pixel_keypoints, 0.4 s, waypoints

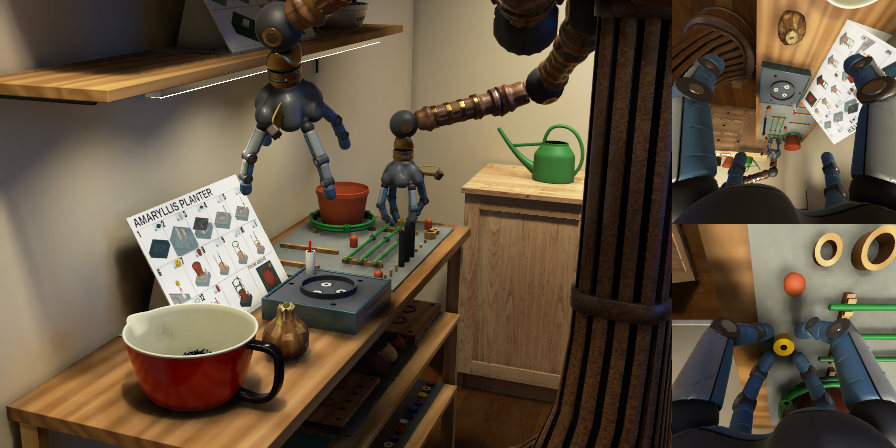R 195 -14 2642, 0 96 29, -92 11 -37, 47, tips 0 -33 179, 33 0 179, 0 33 179, -33 0 179. L -74 -113 1677, 7 77 64, -82 41 -40, 195, tips 0 110 179, 110 0 179, 0 -110 179, -110 0 179. Base. Camera 775, 0 -96 -29

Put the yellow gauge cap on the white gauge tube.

R565433500573491499555493501t500505500i495500500m500495500r505500500 L453328500t500499501i500500500m500500500r500500500 B500500500
